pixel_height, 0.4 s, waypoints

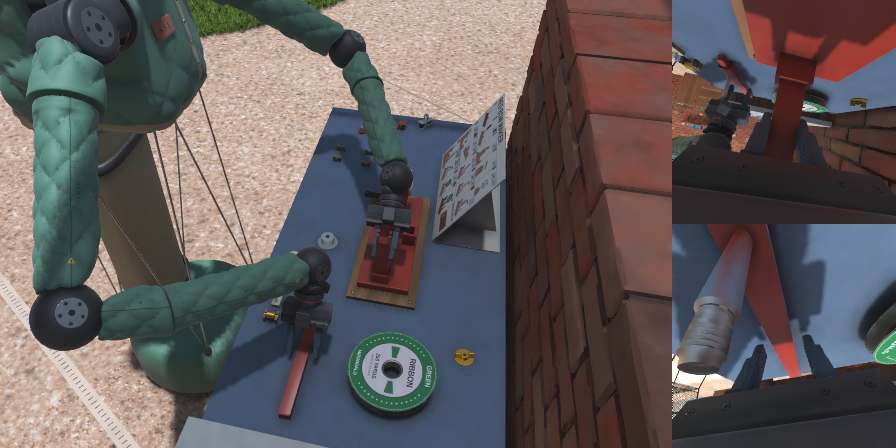R -77 1098 702, -11 87 -49, 98 1 -21, 50. L 119 1011 925, -19 50 -85, 98 0 -22, 34. Base. Camera 1131, 0 70 72, 100 0 0

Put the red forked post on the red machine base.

R301355018500501499500 L382254117501500500466 B500500500
